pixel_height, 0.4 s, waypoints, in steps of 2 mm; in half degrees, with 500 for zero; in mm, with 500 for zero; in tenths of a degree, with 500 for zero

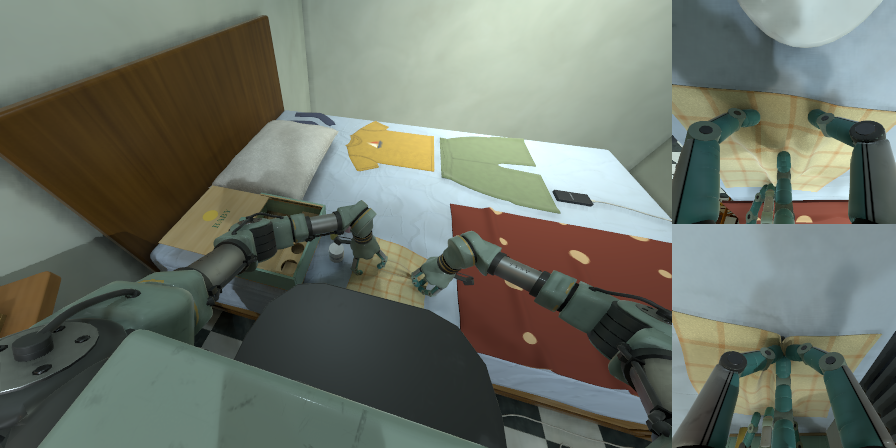R 276 697 318, -20 98 6, -72 -10 -69, 2, tips 0 -10 146, 9 5 146, -7 3 146. L 111 695 397, 20 98 -6, -22 10 97, 62, tips 0 39 146, 34 -20 146, -34 -20 146. Base. Camera 1214, 0 77 64, 100 0 0

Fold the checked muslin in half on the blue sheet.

R419284258500500500498t500510495i486492491m515492491 L367264258500500500492t500496500i496502500m504502500 B500500500
